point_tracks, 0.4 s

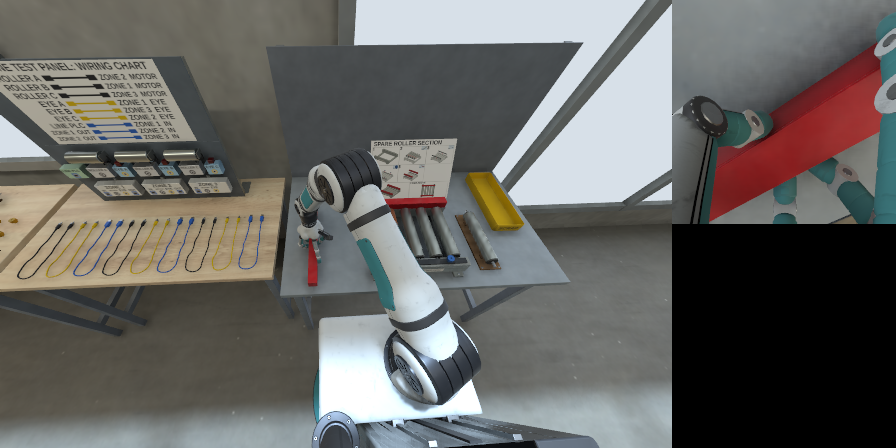R -106 83 1007, 0 60 80, -100 4 -3, 35, tips 0 -27 145, 94 -31 144, 14 21 145, -14 21 145, -94 -31 144. Base. Camera 885, 0 -60 -80
0: (309.0, 225.7, 0.911)
1: (317.5, 241.1, 1.008)
2: (305.2, 241.6, 1.006)
3: (0.000, -0.027, 0.145)
4: (0.094, -0.031, 0.144)
5: (0.014, 0.021, 0.145)
6: (-0.014, 0.021, 0.145)
7: (-0.094, -0.031, 0.144)
base: (0.000, 0.000, 0.000)

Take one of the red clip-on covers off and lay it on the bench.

0: (308.9, 224.7, 0.906)
1: (318.2, 240.4, 1.003)
2: (304.4, 240.9, 1.001)
3: (0.000, -0.031, 0.145)
4: (0.093, -0.030, 0.144)
5: (0.017, 0.024, 0.145)
6: (-0.017, 0.024, 0.145)
7: (-0.093, -0.030, 0.144)
